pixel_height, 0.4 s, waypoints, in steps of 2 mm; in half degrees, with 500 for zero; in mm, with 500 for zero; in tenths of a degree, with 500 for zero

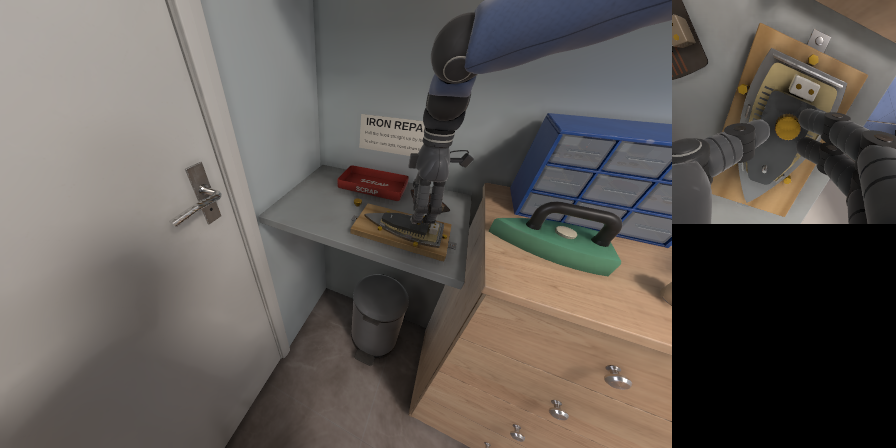R 216 363 515, 0 100 -1, -10 -1 -99, 26, tips 0 -25 176, 15 23 178, -15 24 178. Base. Camera 1301, 0 62 79, 100 0 0

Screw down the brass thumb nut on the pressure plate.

R418211469501409501500t500500500i500500500m500500500 B500500500
